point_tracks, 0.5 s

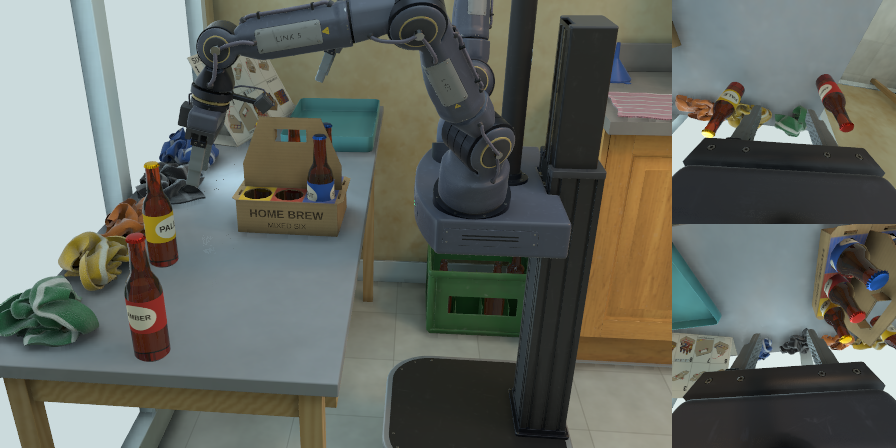R -32 -372 1739, -36 82 45, -14 42 -89, 65. L -240 -93 1226, -25 87 42, -3 43 -90, 64. Base. Camera 719, -1 -90 -43
0: (339.7, 26.1, 1.686)
1: (324.6, 68.2, 1.777)
2: (319.2, 76.2, 1.701)
10: (208.8, 104.4, 1.175)
11: (192.0, 178.6, 1.189)
12: (201.8, 161.0, 1.264)
base: (0.000, 0.000, 0.000)

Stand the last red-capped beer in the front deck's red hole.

0: (339.6, 26.1, 1.685)
1: (324.6, 68.2, 1.777)
2: (319.2, 76.2, 1.701)
10: (164.3, 132.7, 1.085)
11: (140.5, 211.2, 1.095)
12: (152.2, 190.1, 1.171)
